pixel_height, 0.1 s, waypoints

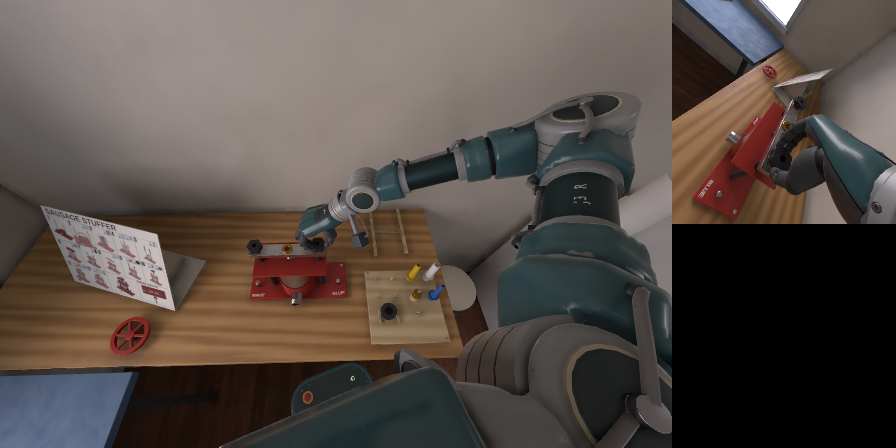R -50 559 316, -2 100 3, -100 -2 -6, 29, tips 16 24 124, 24 68 125, 6 69 125, -9 41 57, -21 40 52. Base. Camera 838, 0 83 56, 100 0 0

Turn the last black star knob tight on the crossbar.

R317243276501533499486t499512497i499494499m500494498r499502499l501500501 B500500500
